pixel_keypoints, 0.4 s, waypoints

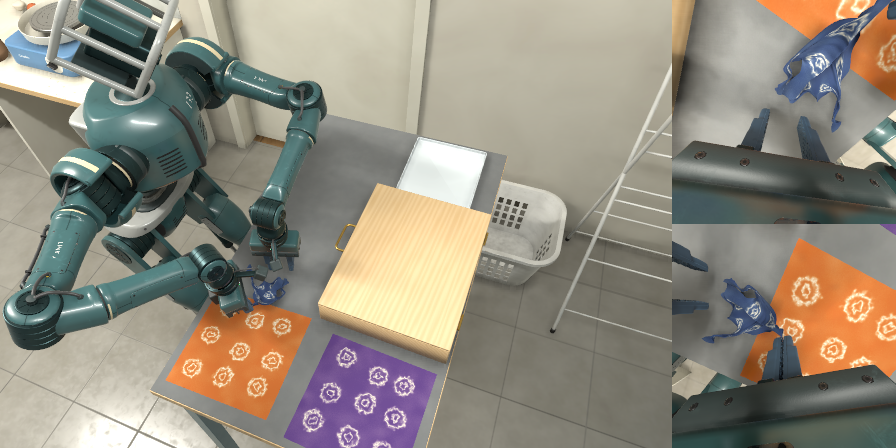R -205 189 1172, 23 54 81, 30 75 -59, 2. L -137 101 1264, 5 59 81, -100 -3 8, 40. Base. Camera 1091, -5 -61 -79

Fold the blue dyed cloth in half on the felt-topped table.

R390586500410617498412625502 L431524492427565493450566493 B500500500
